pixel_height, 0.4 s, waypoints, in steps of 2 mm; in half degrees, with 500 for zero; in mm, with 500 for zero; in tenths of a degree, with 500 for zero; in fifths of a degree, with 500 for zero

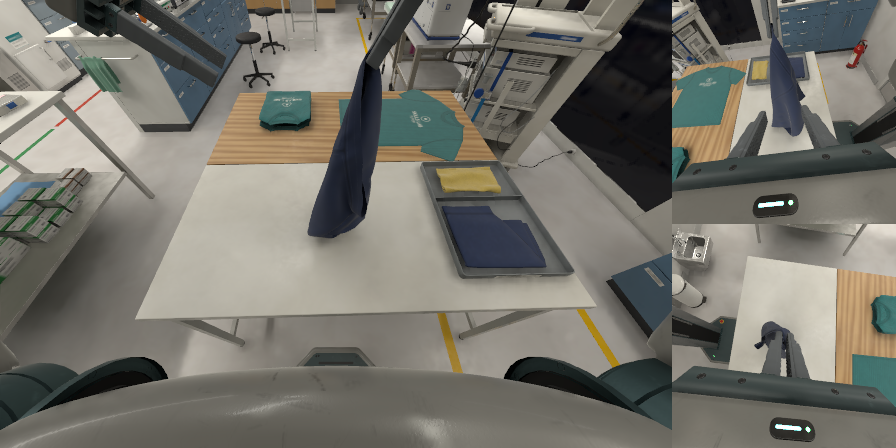R 69 154 472, -50 87 0, 1 0 100, 9. L -209 156 439, 76 64 7, 10 0 -100, 64. Base. Head 0 54. Camera 1534, 0 82 58, 100 0 0

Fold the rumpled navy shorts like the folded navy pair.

R374055691500500500498 L199094668501508488500 B500500500
